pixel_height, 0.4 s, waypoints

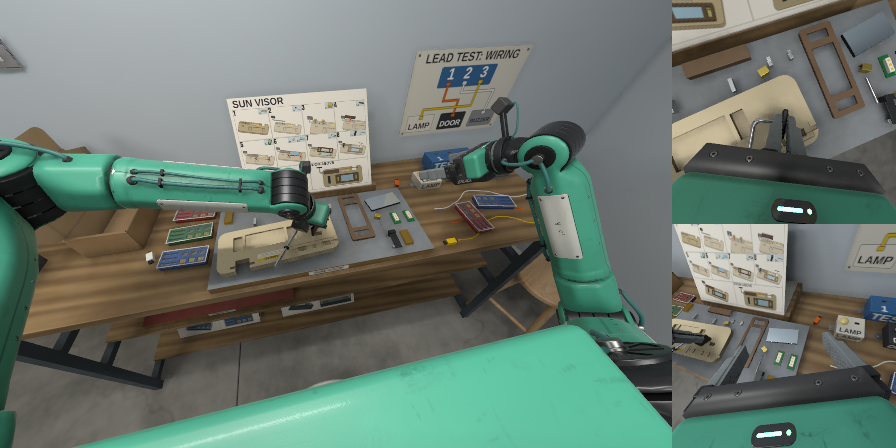R 257 325 483, -49 59 64, 80 0 61, 110. L -59 463 421, 14 88 45, 95 1 -31, 7. Base. Head -12 48. Camera 560, 0 74 67, 100 0 0

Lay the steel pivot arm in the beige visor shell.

R439165235 L331229097499553500493 B500500500
